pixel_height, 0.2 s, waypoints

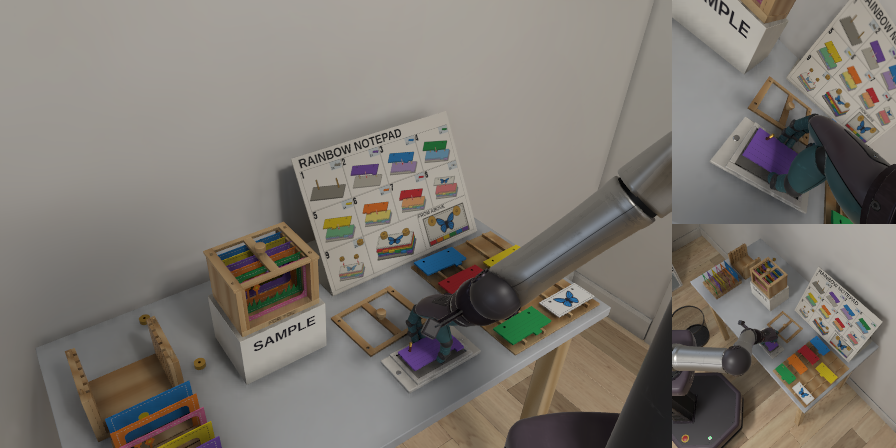R 163 780 721, 2 100 1, -54 0 84, 47, tips 16 15 124, 24 77 125, 6 77 125, -10 41 61, -21 40 55. Base. Camera 811, -1 57 82, 100 1 0

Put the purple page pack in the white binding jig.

R429345030500500500512t500494500i500507500m500508500r500499500l500500501
